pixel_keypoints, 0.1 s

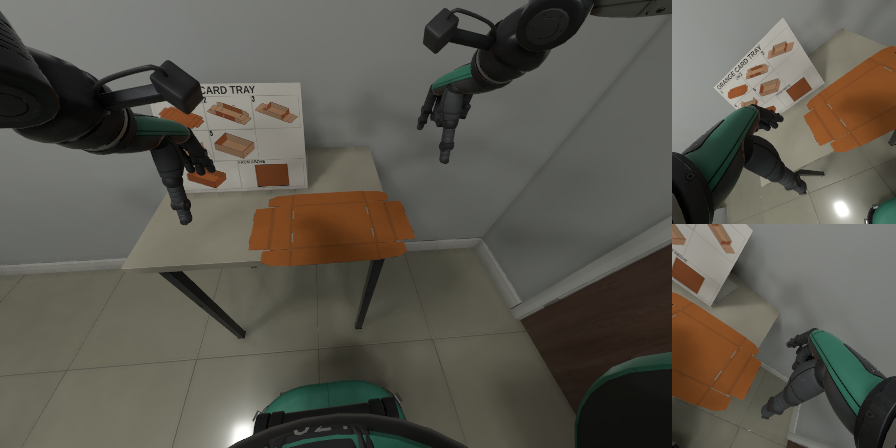R 181 -160 421, -1 65 76, -10 -76 64, 72, tips 15 -12 123, 16 105 124, 6 44 74, -10 40 67, -21 39 60. L -219 -56 352, -1 65 76, 10 76 -64, 96, tips 15 12 123, 21 -106 124, 4 -101 125, -12 -104 122, -28 -104 103. Camera 490, 1 -65 -76

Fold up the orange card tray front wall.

R622258501603391506586355497t500500500i500500500m500500500r500500499l500500500 L314328501352478523369419483i495500500m501555462r502564467l506554496
